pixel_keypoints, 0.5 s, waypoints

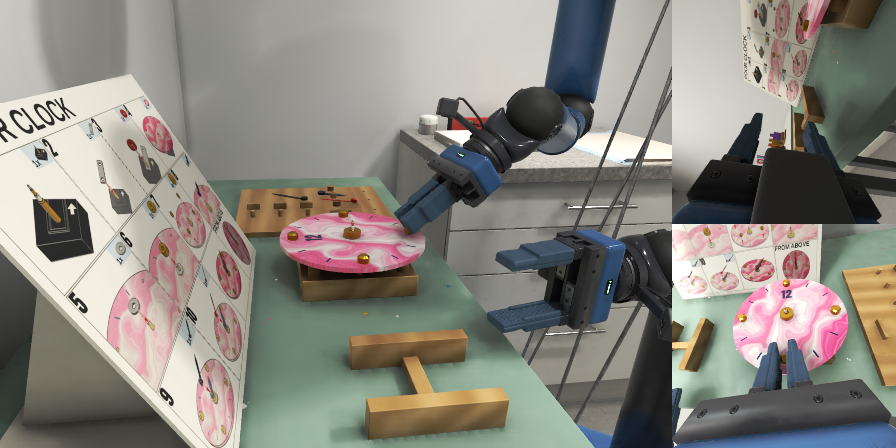R 102 -8 656, -77 64 3, -26 -35 90, 13. L 179 69 487, -94 11 -31, -1 93 36, 60. Base. Camera 1157, 1 -93 -36

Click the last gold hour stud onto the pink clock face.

R638415504575500513569492496 L759574500 B500500500
